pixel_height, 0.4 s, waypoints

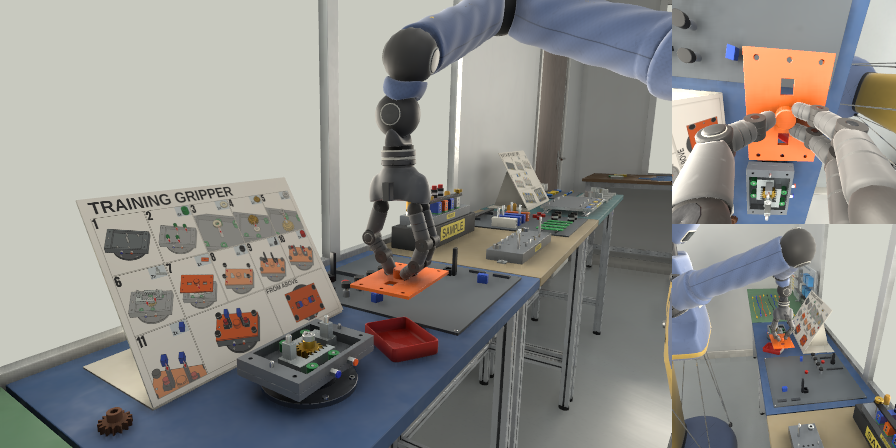R 113 228 797, 3 100 -1, 82 -3 -57, 18, tips 0 -21 176, 15 19 178, -15 18 178. Base. Camera 342, 0 19 98, 100 1 0

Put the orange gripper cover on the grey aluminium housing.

R348275128499503501485t500519492i500484494m500485494 B500500500
